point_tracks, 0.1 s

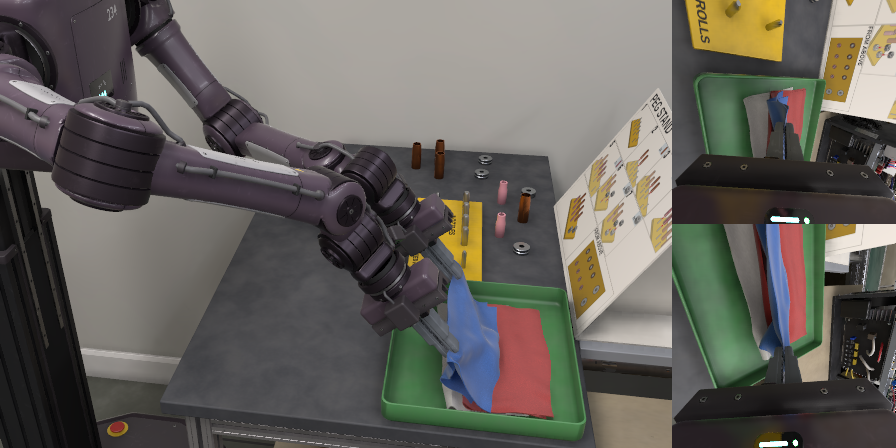R 152 165 1060, 64 71 30, 75 -50 -44, 2. L 181 75 1209, 64 71 30, 75 -49 -44, 2. Base. Camera 1604, -1 -86 -51
0: (391.9, 283.7, 1.024)
1: (439.8, 347.3, 1.065)
2: (453.0, 340.3, 1.055)
10: (403.9, 216.3, 1.174)
11: (457.1, 267.8, 1.204)
12: (445.5, 274.4, 1.214)
base: (0.000, 0.000, 0.000)

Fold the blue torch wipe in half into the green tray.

0: (399.3, 274.3, 1.014)
1: (449.4, 337.8, 1.054)
2: (461.4, 331.2, 1.045)
10: (410.2, 208.0, 1.165)
11: (464.3, 259.6, 1.195)
12: (453.9, 265.9, 1.204)
